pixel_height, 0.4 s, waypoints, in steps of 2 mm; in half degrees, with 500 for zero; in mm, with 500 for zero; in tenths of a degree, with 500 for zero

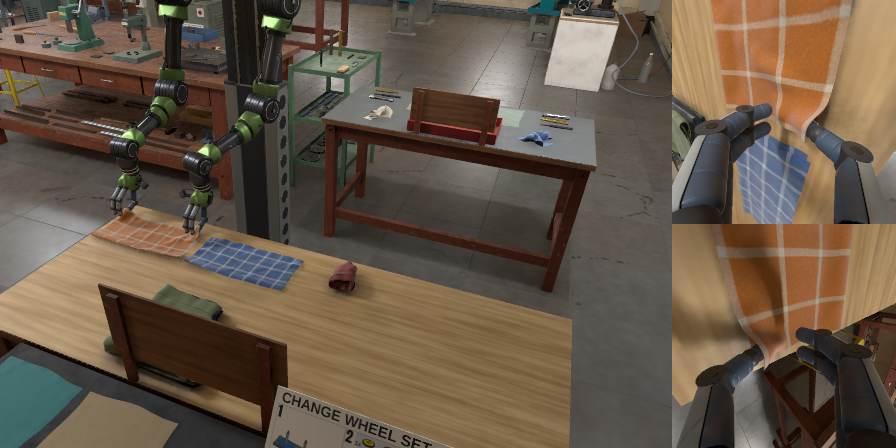R -753 999 1645, -21 82 -53, -30 -57 -77, 26, tips 0 -22 146, 12 21 147, -12 21 146. L -467 1000 1538, -20 83 -52, 30 56 77, 27, tips 0 23 145, 12 -21 146, -12 -22 147. Base. Camera 1832, 2 53 85, 100 -3 0

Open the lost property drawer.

R126202423500500500499t500500500i500500500m500500500 L204221422500500500499t500500500i500500500m500500500 B500500500
